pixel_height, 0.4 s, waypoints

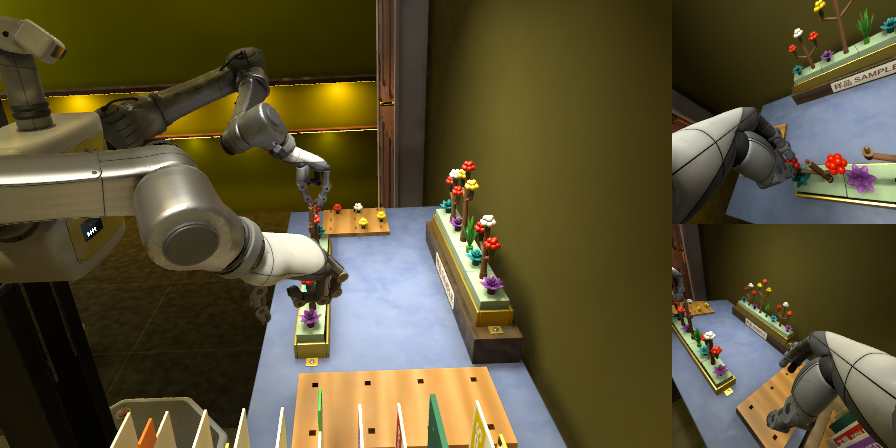R -73 356 531, -6 94 33, 91 -8 40, 69, tips 12 9 134, 26 93 136, 7 93 135, -11 43 71. L -72 438 1081, 0 100 0, -88 0 -48, 4, tips 17 -39 134, 25 -59 136, 6 -59 135, -11 -44 66. Base. Camera 586, -2 42 91, 100 5 0

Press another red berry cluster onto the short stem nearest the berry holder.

R293300230500500500501t500500500i500500500m500500500r500501499 L314206132499501500496t501494498i500501499m500503499r500499498 B500500500
